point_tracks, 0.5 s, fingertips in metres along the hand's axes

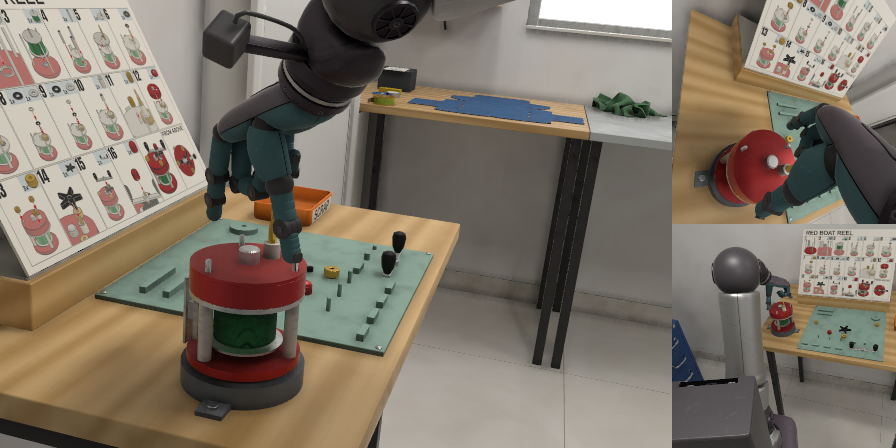R -73 2 656, -7 94 34, -65 -30 70, 69, tips 15 -10 124, 15 103 125, 6 44 74, -10 40 66, -22 39 60. Base. Camera 339, 8 -95 -29
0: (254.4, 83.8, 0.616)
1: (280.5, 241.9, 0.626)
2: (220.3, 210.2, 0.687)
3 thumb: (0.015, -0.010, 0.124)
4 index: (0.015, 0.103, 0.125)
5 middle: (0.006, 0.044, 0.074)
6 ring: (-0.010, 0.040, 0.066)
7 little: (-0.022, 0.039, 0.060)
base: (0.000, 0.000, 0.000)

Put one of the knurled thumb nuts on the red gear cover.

0: (254.2, 28.0, 0.681)
1: (265.4, 167.8, 0.699)
2: (231.0, 153.7, 0.738)
3 thumb: (0.015, 0.013, 0.110)
4 index: (0.016, 0.078, 0.108)
5 middle: (0.006, 0.043, 0.073)
